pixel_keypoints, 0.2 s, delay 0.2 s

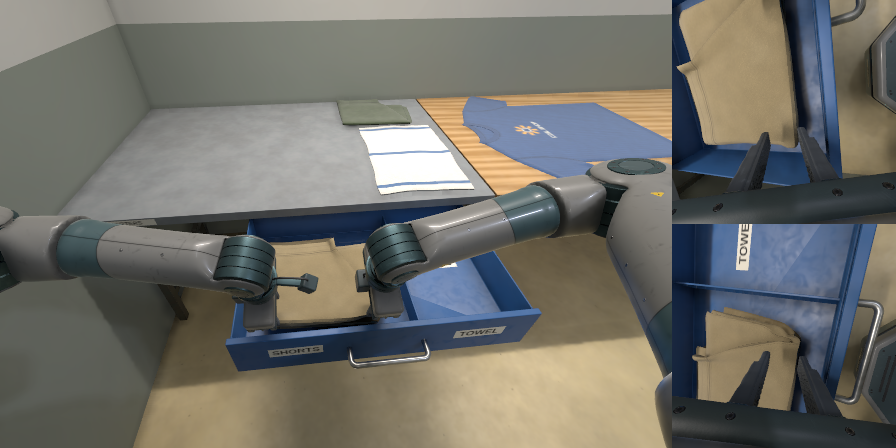R 76 165 667, -4 48 88, 10 88 -47, 44. L -133 180 650, -4 47 88, 10 88 -47, 44. Base. Head -7 41. Camera 1304, 0 -75 -66

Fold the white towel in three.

R543564442532579449538624440 L419580440430639438431592447 B500500500
